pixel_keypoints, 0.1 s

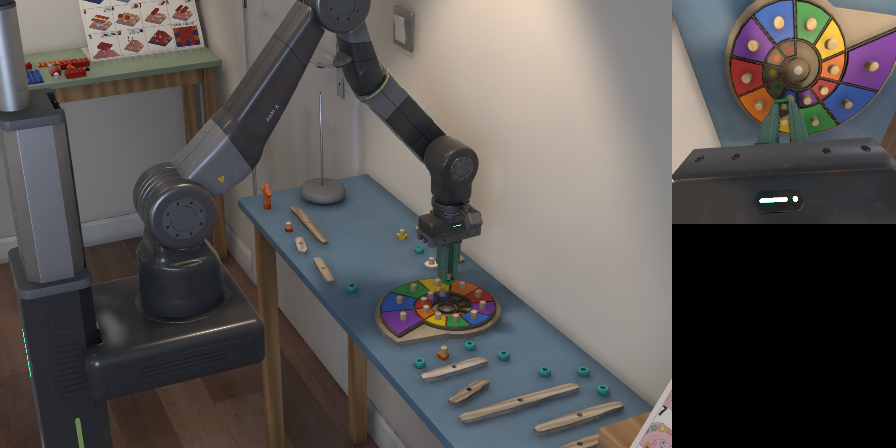R 211 89 1894, 1 90 44, -89 21 -41, 11. Base. Camera 981, -2 -90 -44

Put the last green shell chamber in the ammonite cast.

R618493498619575497612580498 B500500500
